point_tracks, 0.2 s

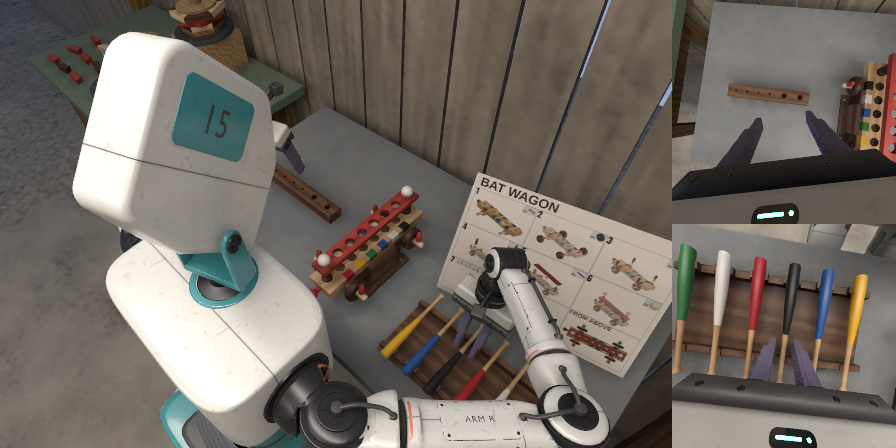R 290 272 989, -10 76 64, -69 -52 51, 29. L -128 -155 1125, 25 37 89, 86 34 -39, 80. Base. Camera 987, -9 -64 -76
0: (482.1, 310.6, 0.913)
1: (474.6, 352.3, 0.977)
2: (456.1, 337.9, 1.002)
10: (265.7, 135.7, 1.017)
11: (300.6, 167.6, 1.105)
12: (268.6, 156.1, 1.144)
base: (0.000, 0.000, 0.000)

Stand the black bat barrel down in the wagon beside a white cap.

0: (481.8, 310.2, 0.913)
1: (469.0, 347.9, 0.984)
2: (461.4, 342.1, 0.994)
